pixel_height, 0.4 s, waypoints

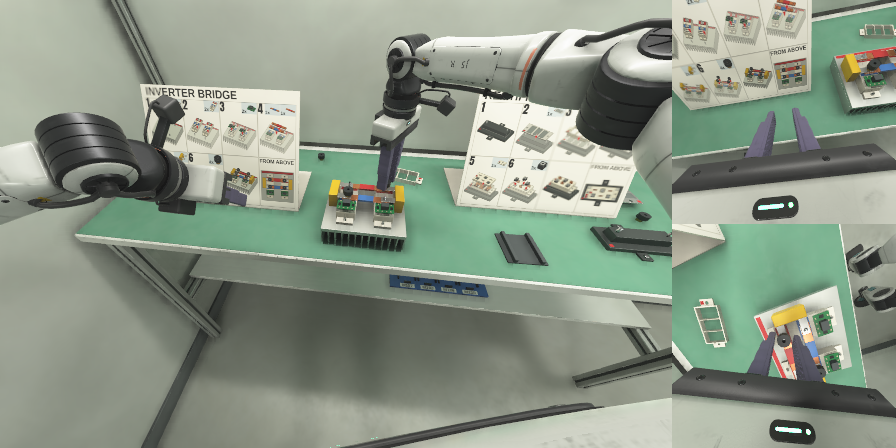R 125 366 488, 0 100 0, -59 0 -80, 32. L -213 324 372, 9 77 64, 99 0 -14, 32. Base. Camera 473, 0 73 68, 100 0 0

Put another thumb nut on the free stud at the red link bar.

R393169145501489500505 L230198149 B500500500
